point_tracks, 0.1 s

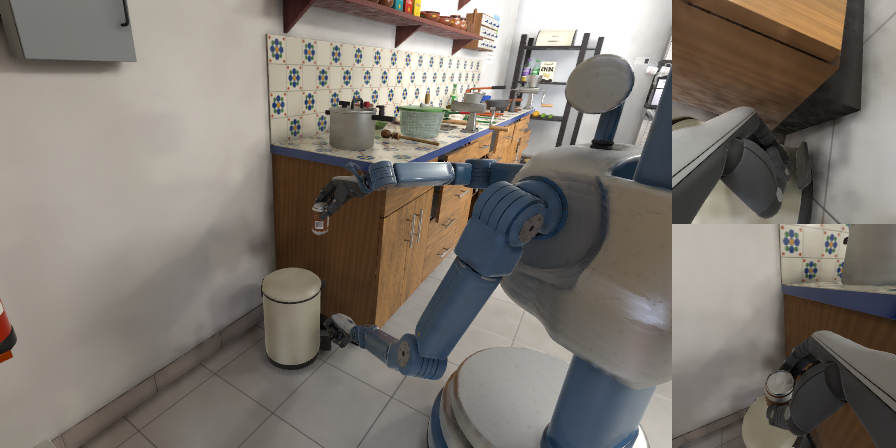R -53 -52 1367, -65 72 24, -25 -50 83, 55, tips 22 27 176, 29 104 178, 6 103 177, -17 98 173, -39 101 155. L -27 513 1665, -63 62 47, 12 68 -73, 0, tips 29 -62 114, 25 -65 176, 9 -62 106, -14 -57 94, -32 -55 85. Camera 1201, 3 -92 -39
0: (341.9, 184.3, 1.338)
1: (322.8, 213.6, 1.336)
2: (318.4, 204.0, 1.398)
3: (0.022, 0.027, 0.176)
4: (0.029, 0.104, 0.178)
5: (0.006, 0.103, 0.177)
6: (-0.017, 0.098, 0.173)
7: (-0.039, 0.101, 0.155)
10: (346.4, 324.7, 1.609)
11: (329.3, 339.9, 1.658)
12: (328.8, 335.9, 1.672)
13: (0.029, -0.062, 0.114)
14: (0.025, -0.065, 0.176)
15: (0.009, -0.062, 0.106)
16: (-0.014, -0.057, 0.094)
17: (-0.032, -0.055, 0.085)

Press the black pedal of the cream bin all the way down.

0: (342.0, 184.3, 1.338)
1: (322.4, 212.7, 1.342)
2: (318.8, 205.0, 1.392)
3: (0.022, 0.037, 0.175)
4: (0.030, 0.097, 0.177)
5: (0.006, 0.101, 0.177)
6: (-0.018, 0.098, 0.173)
10: (343.7, 327.0, 1.619)
11: (326.7, 342.0, 1.668)
12: (326.3, 338.0, 1.682)
13: (0.030, -0.063, 0.114)
14: (0.025, -0.068, 0.177)
15: (0.008, -0.062, 0.106)
